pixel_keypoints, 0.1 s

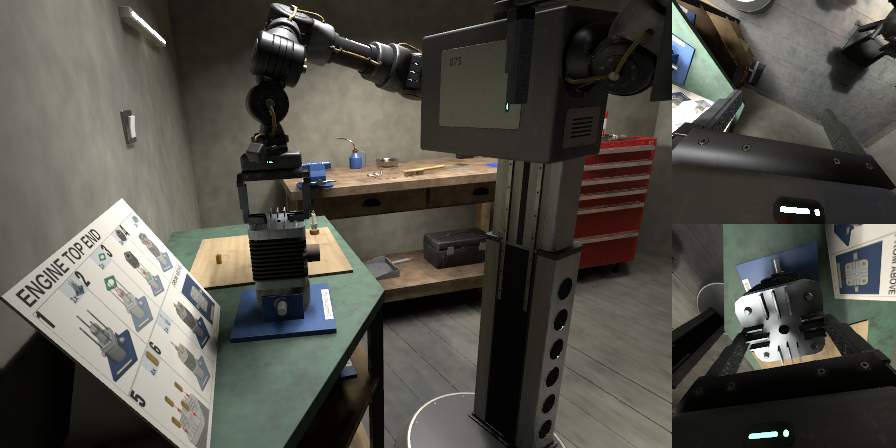R -116 -19 777, 4 95 30, -99 7 -8, 106. L 209 -116 337, 4 95 30, 51 23 -83, 110. Base. Camera 425, -4 -95 -30

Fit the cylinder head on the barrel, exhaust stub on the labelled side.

R435396501468484500412490502 L764098501 B500500500
